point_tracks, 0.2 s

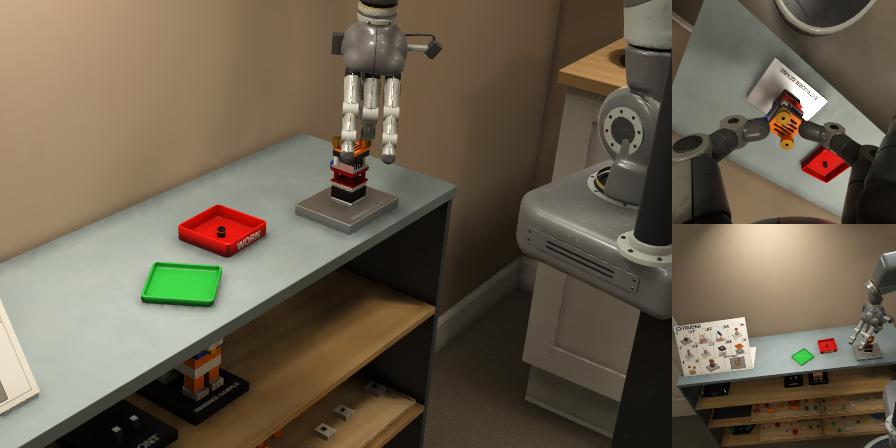R 49 -151 1655, -7 88 48, -2 48 -88, 31, tips 0 -28 158, 30 124 157, 0 26 160, -30 124 157. Camera 757, 6 -89 -45
0: (372.6, 55.1, 1.598)
1: (365.9, 121.1, 1.678)
2: (366.1, 133.8, 1.633)
3: (0.000, -0.028, 0.158)
4: (0.030, 0.124, 0.157)
5: (0.000, 0.026, 0.160)
6: (-0.030, 0.124, 0.157)

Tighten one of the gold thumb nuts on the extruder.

0: (372.7, 52.4, 1.589)
1: (366.2, 112.6, 1.687)
2: (366.3, 135.9, 1.613)
3: (0.000, -0.048, 0.171)
4: (0.030, 0.124, 0.158)
5: (0.000, 0.049, 0.177)
6: (-0.030, 0.123, 0.158)
